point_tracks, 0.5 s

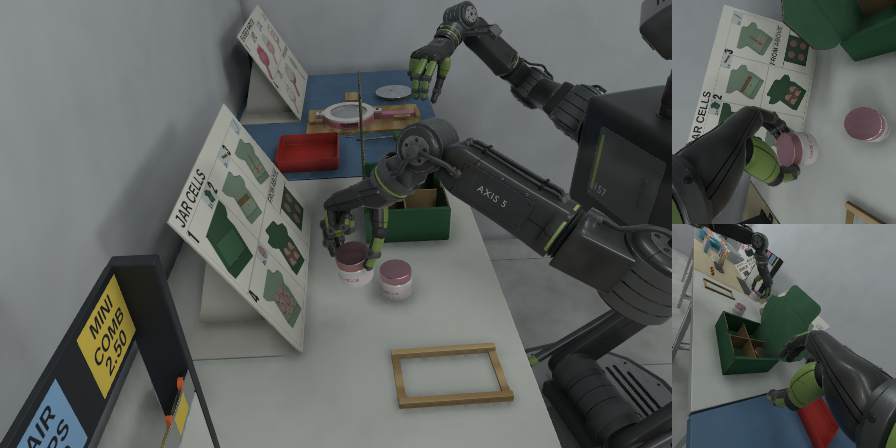R 212 -297 1222, -20 95 23, -58 8 -81, 54, tips 15 12 124, 24 81 125, 6 82 125, -10 41 66, -21 39 60. L 24 45 817, -14 93 33, 73 32 -61, 48, tips 15 -14 125, 24 -78 125, 6 -76 125, -10 -43 56, -22 -42 50. Base. Camera 1453, -7 -83 -56
0: (439.3, 41.2, 1.194)
1: (433.5, 96.6, 1.252)
2: (419.5, 92.8, 1.192)
3: (0.015, 0.012, 0.124)
4: (0.024, 0.081, 0.125)
5: (0.006, 0.082, 0.125)
6: (-0.010, 0.041, 0.066)
7: (-0.021, 0.039, 0.060)
10: (363.1, 177.7, 0.778)
11: (367.6, 260.4, 0.797)
12: (334.7, 244.7, 0.838)
13: (0.015, -0.014, 0.125)
14: (0.024, -0.078, 0.125)
15: (0.006, -0.076, 0.125)
16: (-0.010, -0.043, 0.056)
17: (-0.022, -0.042, 0.050)
base: (0.000, 0.000, 0.000)

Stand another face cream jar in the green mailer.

0: (439.4, 41.3, 1.194)
1: (433.6, 96.7, 1.252)
2: (419.6, 92.9, 1.192)
5: (0.006, 0.081, 0.125)
7: (-0.021, 0.039, 0.059)
10: (409.9, 126.2, 0.834)
11: (413.4, 203.8, 0.845)
12: (388.8, 196.9, 0.883)
13: (0.015, -0.026, 0.123)
14: (0.024, -0.072, 0.124)
15: (0.006, -0.069, 0.124)
17: (-0.021, -0.041, 0.051)
